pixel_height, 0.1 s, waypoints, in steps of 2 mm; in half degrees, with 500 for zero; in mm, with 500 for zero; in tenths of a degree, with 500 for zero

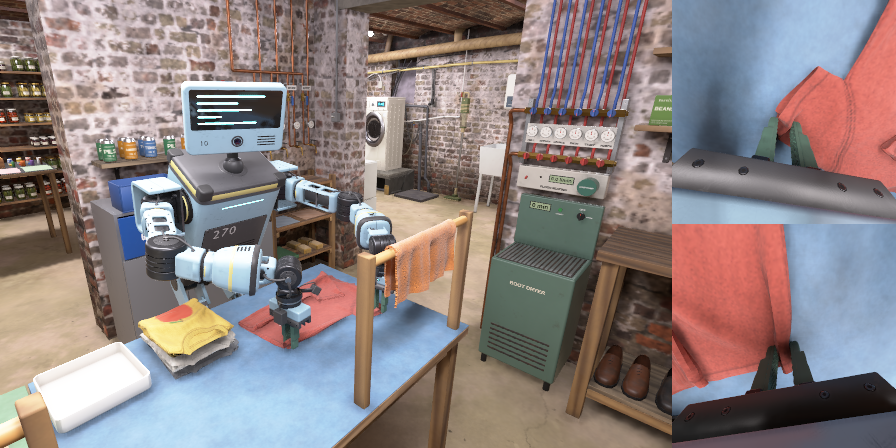R -119 643 901, 0 100 0, 78 0 -63, 18. L 144 643 1087, 1 100 -1, -79 1 62, 19. Base. Camera 1478, 0 32 95, 100 -1 0

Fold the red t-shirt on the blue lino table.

R289341417501500500498 L378306416500500500498 B500500500
